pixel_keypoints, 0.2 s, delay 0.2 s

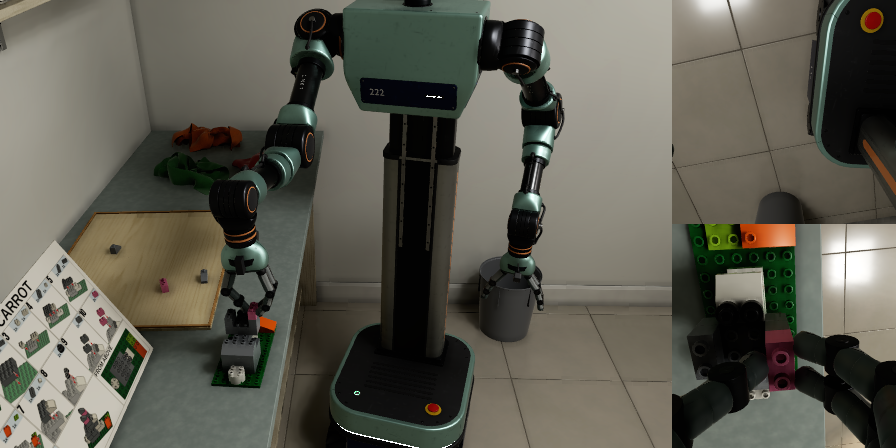R -162 160 1273, 9 88 47, 99 -4 -12, 13, tips 0 -17 145, 12 13 146, -12 13 147. L 481 203 1766, 2 87 49, -95 -14 27, 126, tips 0 75 145, 12 -74 147, -12 -74 147. Base. Camera 1681, -2 -87 -49

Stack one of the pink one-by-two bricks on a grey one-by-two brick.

R408543500404621501430621500t500491501i500511500m500511500 L680554500 B500500500
